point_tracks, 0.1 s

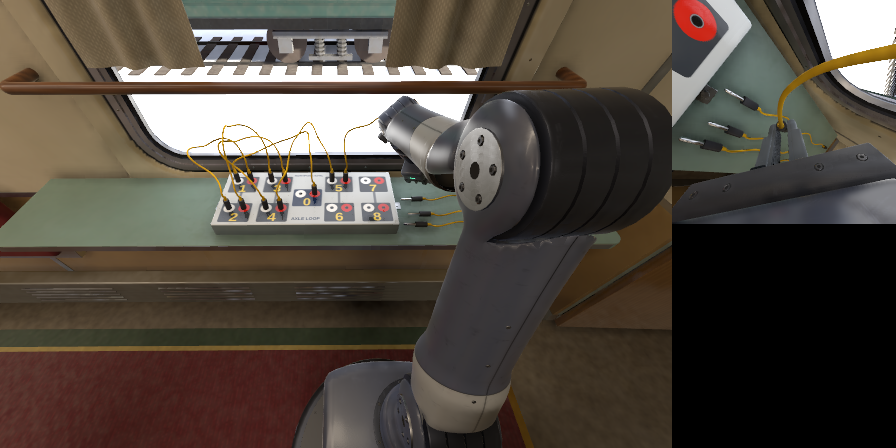R 235 -120 674, 52 29 80, 32 -94 13, 13. Base. Head 0 50. Camera 521, 0 -65 -76
0: (416.7, 149.9, 0.577)
1: (428.4, 180.6, 0.671)
2: (432.1, 168.5, 0.676)
base: (0.000, 0.000, 0.000)
head: (0.000, 0.865)

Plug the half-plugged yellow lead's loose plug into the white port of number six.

0: (414.7, 149.8, 0.555)
1: (422.7, 178.7, 0.656)
2: (426.3, 171.2, 0.658)
